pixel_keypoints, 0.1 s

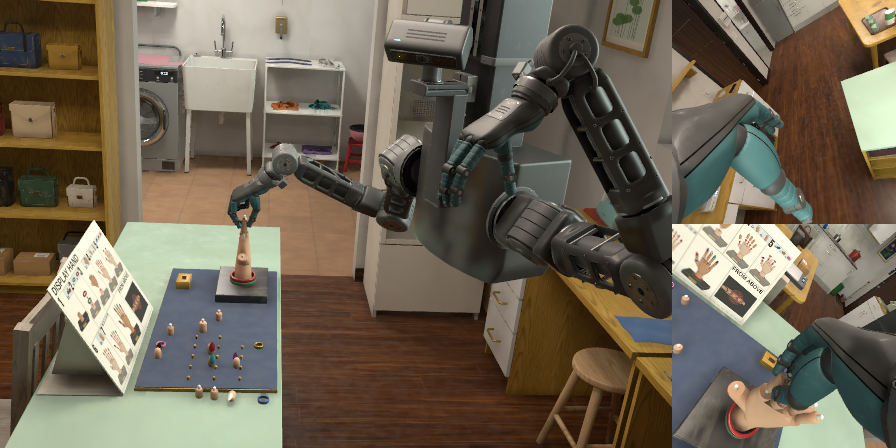R -261 -3 2053, -9 89 45, -99 -5 -10, 11, tips 15 33 124, 24 60 125, 6 58 125, -10 42 59. L 205 -48 1036, -7 93 35, 89 -10 44, 96, tips 15 12 123, 21 -106 124, 4 -106 125, -13 -107 122. Base. Camera 980, 7 -93 -35

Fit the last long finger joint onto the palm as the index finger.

R410440501411498501404497501t500504499i499498500m500498499r500500500 L652326500 B500500500
